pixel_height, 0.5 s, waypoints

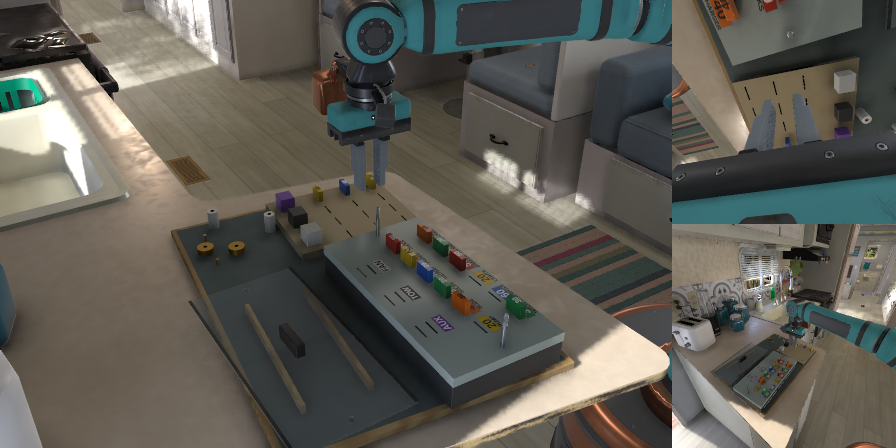R 37 491 949, 1 100 -1, -90 0 -43, 21. Camera 608, -1 51 86, 100 3 0

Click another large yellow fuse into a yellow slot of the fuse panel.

R317174070501503501500
